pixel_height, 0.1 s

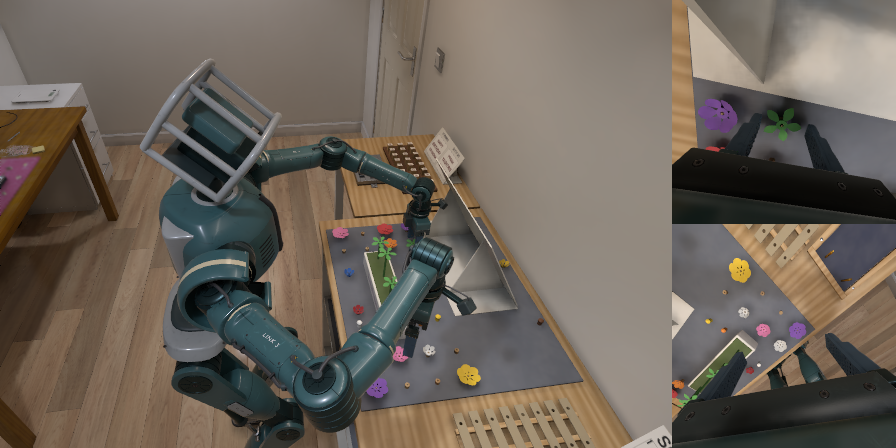R 181 754 560, -1 100 0, -37 0 -93, 110. L 275 969 1070, 0 100 -1, 15 -1 -99, 61. Base. Camera 1000, 1 64 77, 100 -2 0

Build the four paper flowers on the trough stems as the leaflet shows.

R415328246 L413242025500500500500 B500500500
